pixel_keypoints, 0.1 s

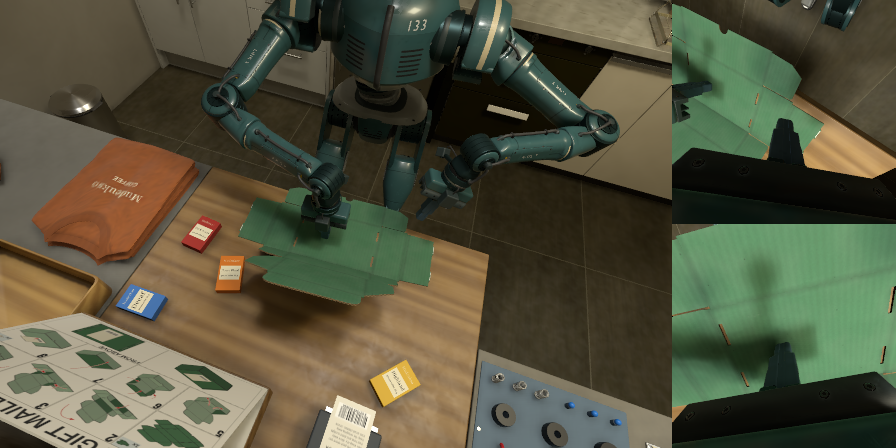R -28 24 913, -4 55 83, 97 22 -10, 0. L 213 -24 867, -40 59 70, 92 30 27, 0. Base. Camera 1594, 5 -54 -84

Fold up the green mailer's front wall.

R489474509485512509492515509 L589416550574469547568467553
